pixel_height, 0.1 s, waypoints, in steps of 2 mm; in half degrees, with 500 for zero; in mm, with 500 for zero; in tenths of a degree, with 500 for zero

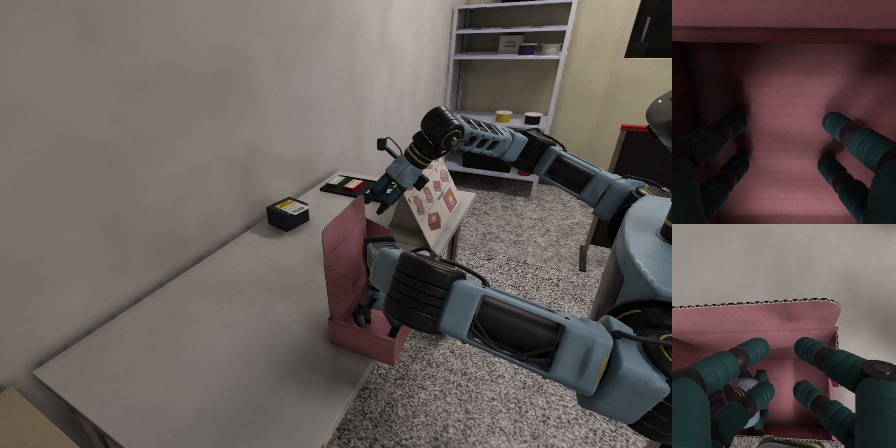R 79 381 794, -57 80 16, 45 14 88, 17, tips 18 -18 129, 19 15 129, -19 15 129, -19 -15 129. L 72 664 680, 0 100 0, -89 0 46, 53, tips 19 35 131, 19 -34 131, -19 -35 131, -19 34 131. Base. Camera 1501, -2 48 88, 100 5 0

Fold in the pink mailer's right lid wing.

R353197563502499502509t500497502i500506502m500507502r500494502 L378331413500500500502t499498499i500496500m500496501r500499500 B500500500
